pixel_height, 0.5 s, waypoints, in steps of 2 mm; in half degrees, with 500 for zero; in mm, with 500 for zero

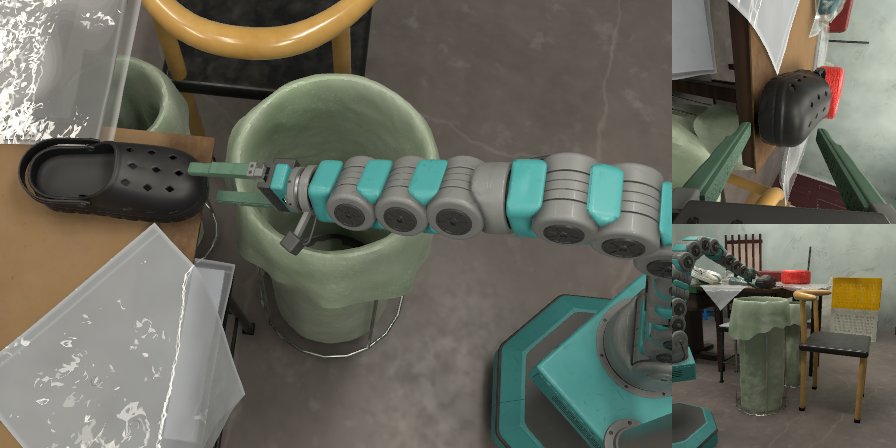R -170 1126 494, -92 34 21, -33 -94 7, 80. Camera 1936, 1 93 36, 100 -1 0

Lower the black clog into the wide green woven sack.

R201182402500500500500
